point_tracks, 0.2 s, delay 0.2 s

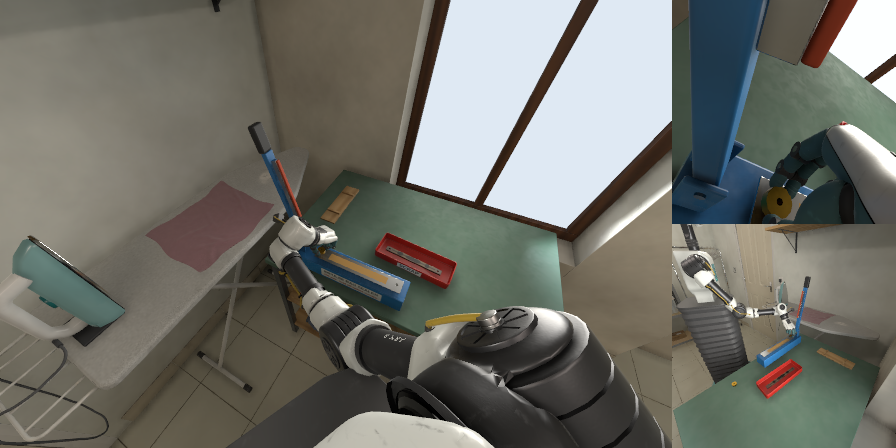R -51 89 876, 0 69 73, 62 -57 54, 19, tips 15 29 124, 23 64 125, 7 63 125, -10 43 56, -22 42 51. Base. Head -33 46. Camera 793, 0 -69 -72
0: (318.8, 225.0, 0.789)
1: (316.7, 252.0, 0.866)
2: (324.1, 245.0, 0.887)
3: (0.015, 0.029, 0.124)
4: (0.023, 0.064, 0.125)
5: (0.007, 0.063, 0.125)
6: (-0.010, 0.043, 0.056)
7: (-0.022, 0.042, 0.051)
base: (0.000, 0.000, 0.000)
head: (-0.569, 0.808)

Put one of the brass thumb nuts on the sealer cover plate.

0: (318.9, 224.8, 0.789)
1: (317.2, 253.1, 0.862)
2: (323.6, 243.7, 0.890)
3: (0.015, 0.024, 0.125)
4: (0.023, 0.068, 0.125)
5: (0.007, 0.068, 0.125)
7: (-0.021, 0.041, 0.052)
